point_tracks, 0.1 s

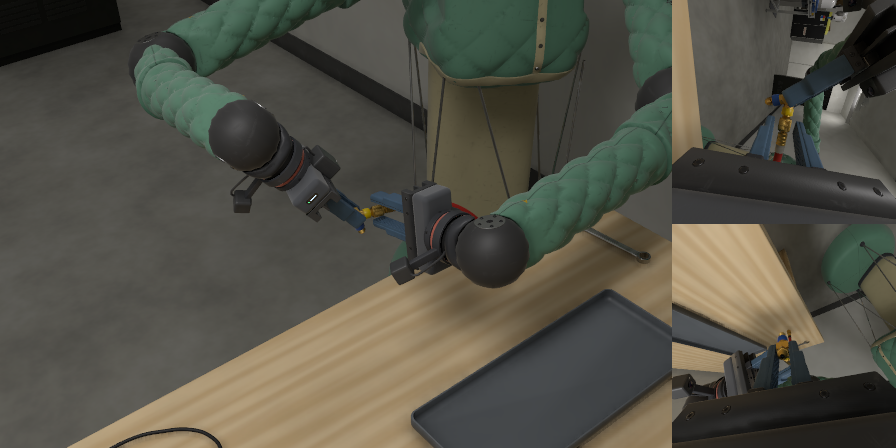R 23 -14 1135, 66 46 60, -31 -56 77, 15. L 65 -19 1145, -60 -25 76, -12 -91 -40, 27. Camera 1663, -5 -80 -60
0: (292.0, 169.7, 1.063)
1: (355.5, 219.7, 1.121)
2: (347.3, 205.8, 1.148)
10: (440.7, 231.7, 1.054)
11: (379.5, 193.9, 1.136)
12: (382.8, 224.5, 1.155)

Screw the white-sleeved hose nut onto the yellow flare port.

0: (292.5, 170.0, 1.063)
1: (354.3, 216.7, 1.127)
2: (349.6, 208.8, 1.142)
10: (440.5, 241.6, 1.063)
11: (379.8, 194.6, 1.135)
12: (381.3, 223.4, 1.159)
